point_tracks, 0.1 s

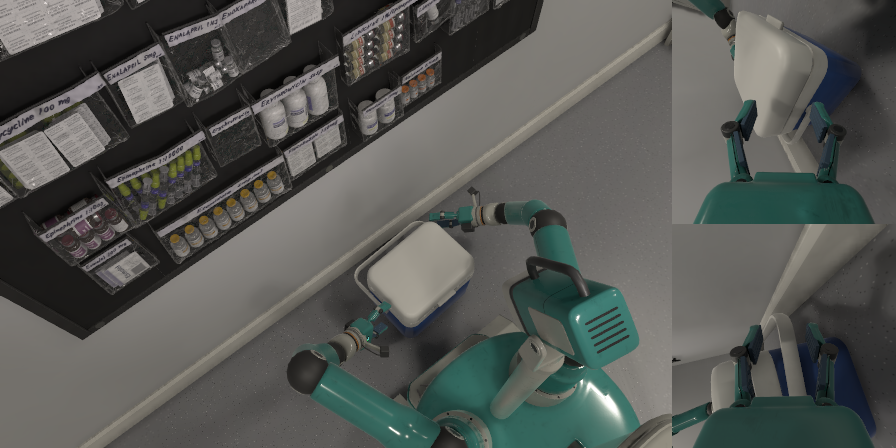R 336 -11 1937, -85 10 51, 51 36 78, 56. L 141 270 1697, 66 -35 67, -9 85 52, 69. Camera 1893, -11 -45 -89
0: (470.8, 215.9, 1.875)
1: (431.4, 215.6, 1.907)
2: (440.0, 223.9, 1.966)
10: (357.3, 334.8, 1.617)
11: (381.3, 326.8, 1.720)
12: (385.3, 303.6, 1.674)

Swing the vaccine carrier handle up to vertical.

0: (470.7, 215.9, 1.875)
1: (431.4, 215.6, 1.907)
2: (440.0, 223.8, 1.966)
10: (353.3, 337.8, 1.596)
11: (378.0, 329.6, 1.700)
12: (381.9, 306.2, 1.653)
